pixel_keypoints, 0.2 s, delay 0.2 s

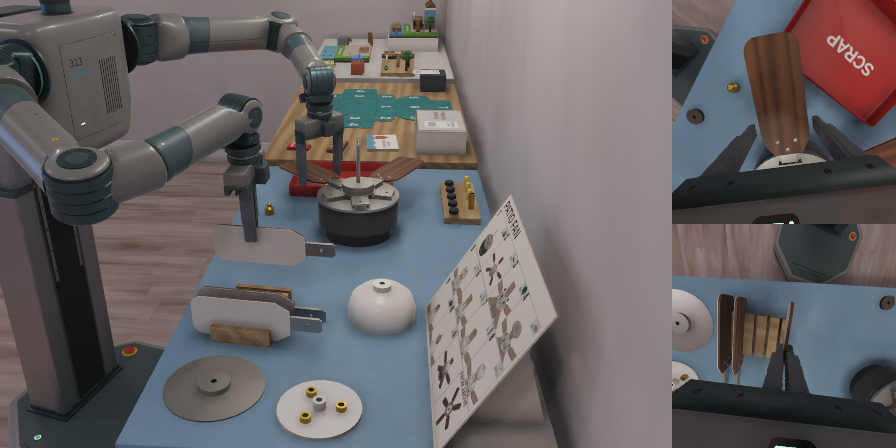R -173 21 1382, 3 88 48, 19 -48 86, 5. L -43 -130 1815, 0 90 44, 78 -28 56, 104. Base. Camera 771, -1 -90 -43

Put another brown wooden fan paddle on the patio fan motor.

R399429506415478544416466534 L480328466497386470462403466 B500500500
